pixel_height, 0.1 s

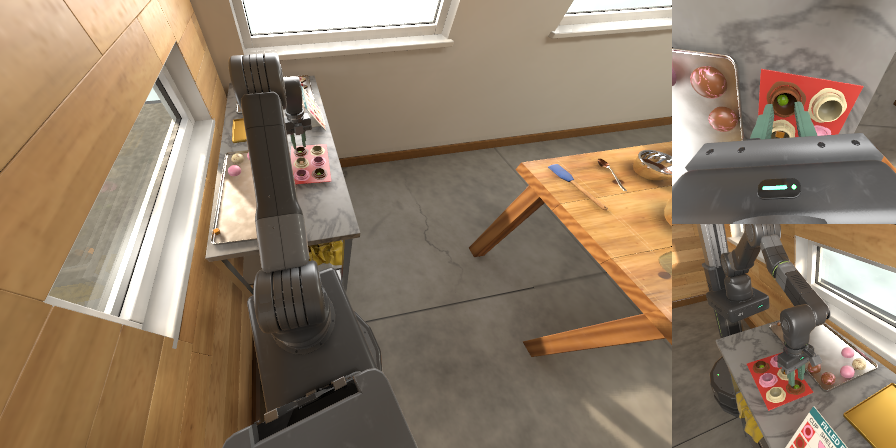R -155 633 838, -1 100 0, 94 1 35, 30. Base. Camera 692, 0 83 56, 100 0 0

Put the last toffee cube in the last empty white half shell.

R293145074500499500500 B500500500
